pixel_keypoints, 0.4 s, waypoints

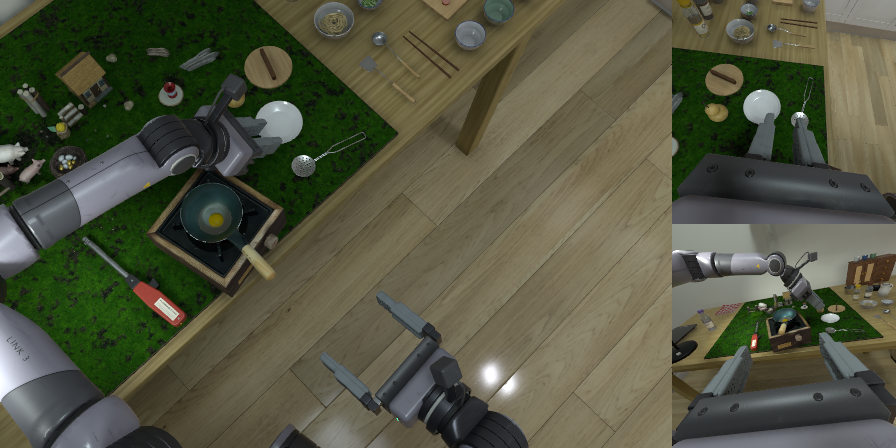R 29 136 861, -71 -55 43, 68 -70 23, 94. L -110 -134 1044, 49 -17 86, 63 74 -22, 28. Camera 1058, 0 -31 -95

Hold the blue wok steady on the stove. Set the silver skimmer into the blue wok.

R538704562456642570496587557 L416361524472385519455346522
